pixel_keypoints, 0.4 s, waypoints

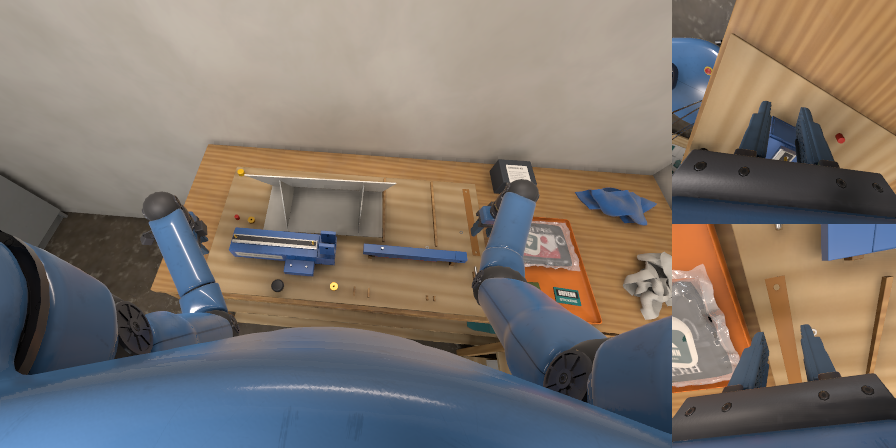R 479 25 930, 0 46 89, -100 -6 3, 39. L -404 65 855, 0 46 89, -26 -86 45, 31. Base. Camera 1711, 0 -46 -89

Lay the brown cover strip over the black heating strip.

R654495553645521547629519547 L348504500 B500500500
